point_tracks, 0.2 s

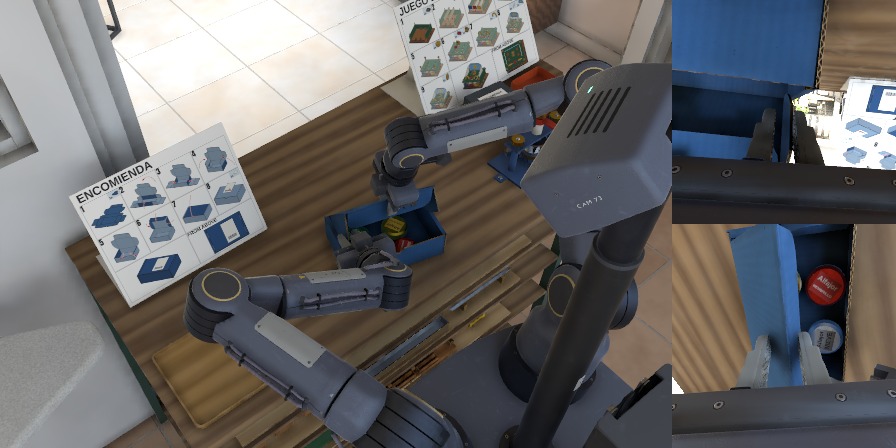R 106 -43 1358, -7 43 90, 35 85 -39, 26. L 25 29 1371, -32 -35 88, -92 34 -20, 16. Base. Camera 1150, -3 -65 -76
0: (396.3, 171.7, 1.251)
1: (383.1, 192.0, 1.367)
2: (391.8, 211.3, 1.349)
10: (369.0, 260.9, 1.265)
11: (339.3, 240.4, 1.367)
12: (355.6, 234.3, 1.374)
base: (0.000, 0.000, 0.000)

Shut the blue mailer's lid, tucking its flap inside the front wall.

0: (396.1, 172.2, 1.254)
1: (383.2, 193.0, 1.371)
2: (391.6, 211.7, 1.353)
10: (368.9, 261.6, 1.265)
11: (339.3, 240.9, 1.367)
12: (355.6, 234.9, 1.374)
